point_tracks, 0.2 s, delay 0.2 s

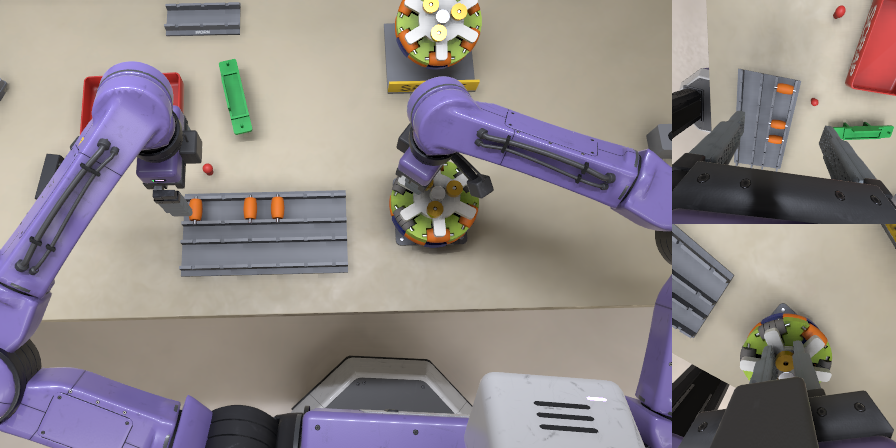R 132 -73 925, 0 29 96, 59 -77 23, 25. L -219 -69 843, 0 28 96, -3 -96 28, 94. Base. Camera 963, 0 -29 -96
0: (431.4, 144.6, 0.810)
1: (411.6, 187.0, 0.920)
2: (427.5, 165.6, 0.930)
10: (156.9, 139.1, 0.727)
11: (183.0, 137.7, 0.859)
12: (179.3, 212.5, 0.826)
base: (0.000, 0.000, 0.000)

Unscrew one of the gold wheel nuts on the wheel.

0: (429.9, 149.1, 0.808)
1: (419.6, 192.5, 0.918)
2: (417.0, 168.0, 0.929)
10: (156.9, 139.2, 0.727)
11: (183.1, 137.9, 0.859)
12: (179.4, 212.7, 0.826)
